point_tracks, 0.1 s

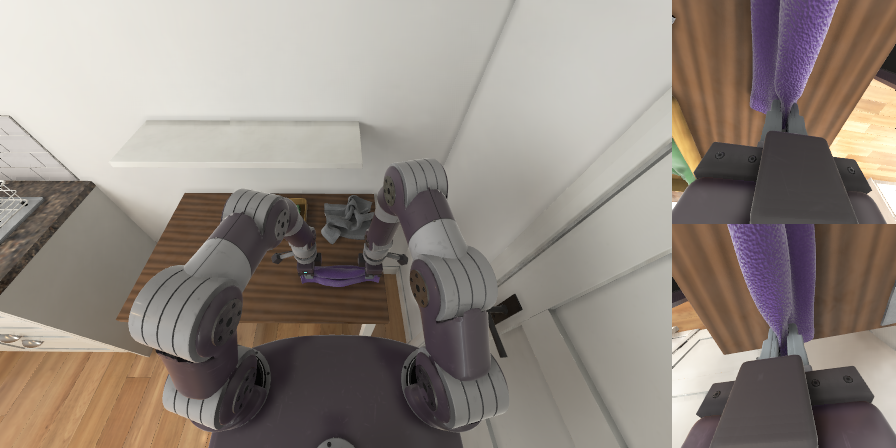R 116 170 852, -1 58 81, 0 -81 58, 14. L -92 170 849, 0 60 80, -1 80 -60, 12. Base. Head 0 52. Camera 845, 0 -61 -79
0: (372.8, 255.6, 0.754)
1: (368.6, 276.6, 0.842)
2: (367.9, 267.5, 0.862)
10: (305.0, 254.7, 0.754)
11: (308.2, 276.2, 0.840)
12: (308.8, 267.8, 0.859)
base: (0.000, 0.000, 0.000)
head: (0.001, 0.908)

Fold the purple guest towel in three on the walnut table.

0: (373.1, 262.5, 0.752)
1: (368.7, 281.5, 0.842)
2: (368.1, 274.0, 0.858)
10: (304.6, 262.1, 0.750)
11: (308.1, 281.7, 0.839)
12: (308.6, 274.5, 0.855)
